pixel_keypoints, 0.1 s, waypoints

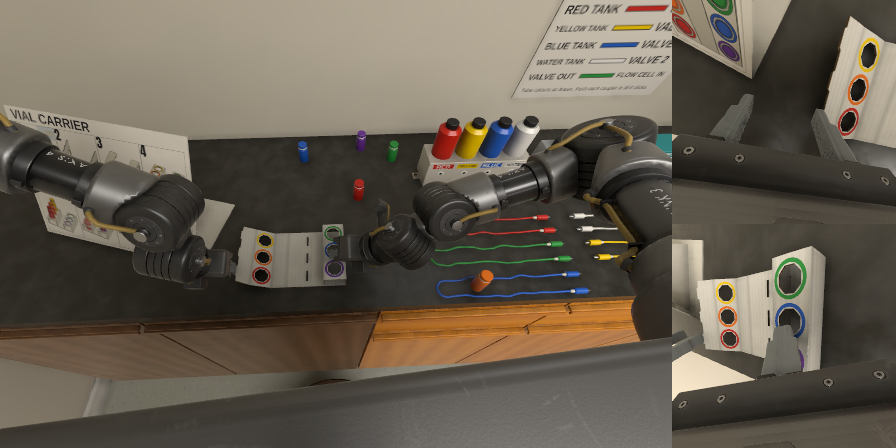R -2 67 668, -57 17 80, 82 9 57, 0. L -262 96 638, -10 24 96, 99 2 10, 70. Base. Head -7 56. Camera 642, 0 -56 -83

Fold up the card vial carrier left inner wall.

R533537517496547516503547516 L362548486405560489358560489 B500500500 E500499
